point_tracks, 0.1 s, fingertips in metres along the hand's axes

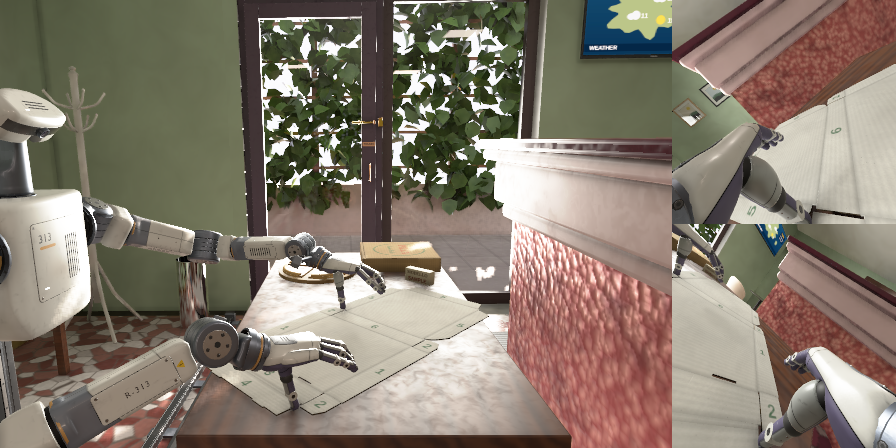R -29 280 811, 44 82 35, 79 -55 28, 96, tips 15 -10 124, 21 106 124, 4 106 125, -13 107 122, -28 104 102. L 70 200 1245, 45 89 1, -84 42 35, 96, tips 16 14 122, 21 -106 124, 4 -106 125, -13 -107 122, -28 -104 102. Base. Camera 1282, -1 -98 -18
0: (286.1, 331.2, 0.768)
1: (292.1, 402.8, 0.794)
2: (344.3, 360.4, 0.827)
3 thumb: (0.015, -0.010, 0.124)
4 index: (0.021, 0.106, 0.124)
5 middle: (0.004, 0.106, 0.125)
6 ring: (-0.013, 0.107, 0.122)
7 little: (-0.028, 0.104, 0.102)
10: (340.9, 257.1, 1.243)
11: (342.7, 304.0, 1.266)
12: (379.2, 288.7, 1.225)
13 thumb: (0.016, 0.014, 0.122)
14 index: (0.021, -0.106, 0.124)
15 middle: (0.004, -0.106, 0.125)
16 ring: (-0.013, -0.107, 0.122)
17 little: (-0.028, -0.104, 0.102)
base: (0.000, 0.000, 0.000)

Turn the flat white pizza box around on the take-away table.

0: (286.3, 332.6, 0.770)
1: (292.2, 403.9, 0.796)
2: (344.2, 361.6, 0.830)
3 thumb: (0.017, -0.014, 0.123)
10: (341.2, 258.6, 1.245)
11: (344.4, 305.0, 1.265)
12: (378.6, 290.3, 1.227)
13 thumb: (0.017, 0.009, 0.124)
